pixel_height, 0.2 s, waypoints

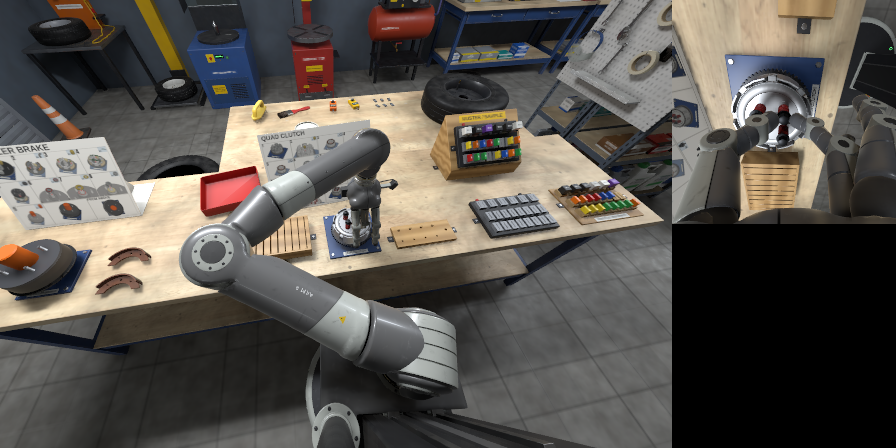R 80 618 462, 0 100 0, 15 0 -99, 13, tips 0 -19 175, 30 95 176, 0 17 178, -30 94 177. Camera 745, 0 82 58, 100 0 0

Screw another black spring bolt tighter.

R359214140500500500504t500496501i500501500m500500500r500500500
